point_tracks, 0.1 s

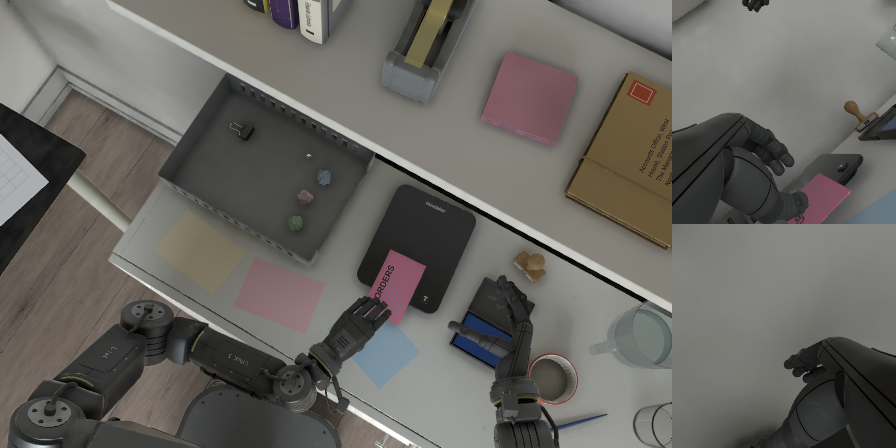R 206 115 1011, -65 -66 39, 76 -61 24, 81, tips 13 -10 103, 18 89 104, 3 90 105, -11 90 102, -24 88 86. L 79 171 1284, 53 -32 79, -48 65 59, 25, tips 13 -20 104, 17 -58 105, 3 -58 105, -10 -59 102, -23 -59 92. Camera 1353, 0 -26 -97
0: (542.7, 364.9, 0.965)
1: (453.7, 326.1, 1.000)
2: (503.4, 281.4, 1.023)
3: (0.013, -0.010, 0.103)
4: (0.018, 0.089, 0.104)
5: (0.003, 0.090, 0.105)
6: (-0.011, 0.090, 0.102)
7: (-0.024, 0.088, 0.086)
10: (344.1, 347.3, 1.189)
11: (371.8, 324.1, 1.297)
12: (384.7, 309.9, 1.271)
13: (0.013, -0.020, 0.104)
14: (0.017, -0.058, 0.105)
15: (0.003, -0.058, 0.105)
16: (-0.010, -0.059, 0.102)
17: (-0.023, -0.059, 0.092)

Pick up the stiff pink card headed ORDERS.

0: (542.7, 364.9, 0.965)
1: (453.6, 326.1, 1.000)
2: (503.4, 281.4, 1.023)
10: (342.1, 352.7, 1.198)
11: (370.8, 328.0, 1.303)
12: (382.2, 315.5, 1.279)
13: (0.013, -0.025, 0.103)
14: (0.017, -0.054, 0.104)
15: (0.003, -0.058, 0.104)
16: (-0.010, -0.057, 0.102)
17: (-0.023, -0.058, 0.092)
